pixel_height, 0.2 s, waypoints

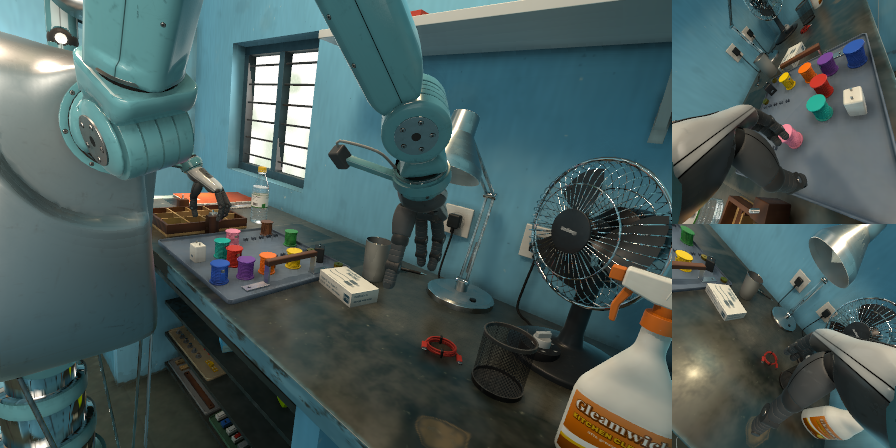R 127 171 452, 0 100 0, 60 0 80, 96, tips 15 -12 123, 21 106 124, 4 106 125. L -346 283 993, 0 100 0, -100 0 7, 58, tips 15 -10 124, 22 -83 126, 4 -83 125. Base. Camera 376, 3 25 97, 99 -13 0

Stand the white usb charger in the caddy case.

L205216093500518499501t500500500i500500500m500500500 B500500500
